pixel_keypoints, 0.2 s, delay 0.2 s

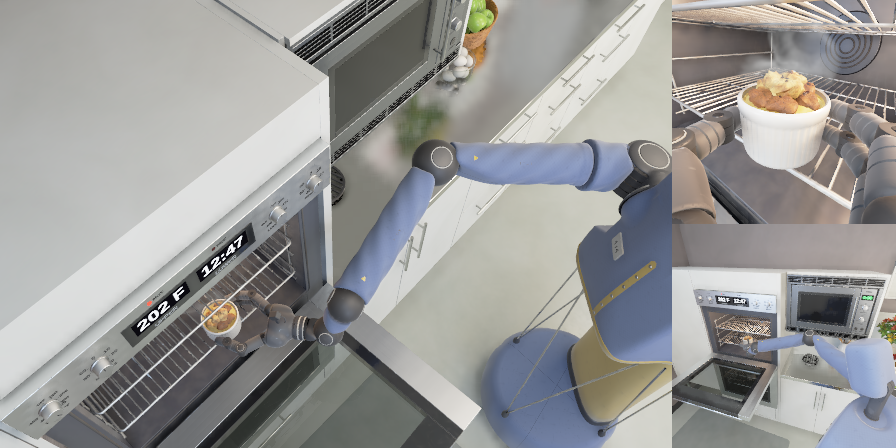R -277 248 1530, -98 -7 17, 15 -84 53, 85, tips 0 -55 176, 15 54 178, -15 52 178. Camera 2624, 0 -53 -85

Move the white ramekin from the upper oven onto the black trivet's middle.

R473662499424679502432631497t500527496i500479498m500477497
